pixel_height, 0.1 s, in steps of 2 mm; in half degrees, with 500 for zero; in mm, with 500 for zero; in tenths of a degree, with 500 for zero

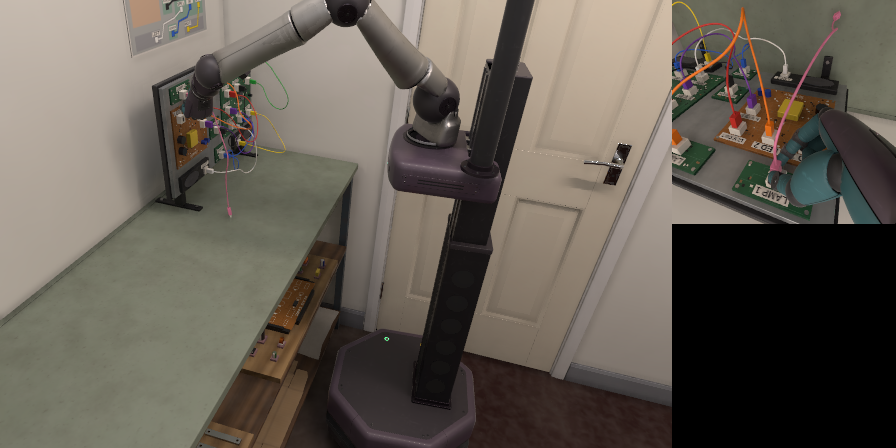R -366 460 1342, -59 5 80, 10 100 1, 0, tips 17 36 124, 16 57 125, 6 45 62, -10 43 56, -22 41 51. Base. Camera 1667, 4 53 85, 100 -7 0

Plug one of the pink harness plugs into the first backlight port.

R189095604500498500499t500526489i504475488m500500500r500500500l500500500 B500500500
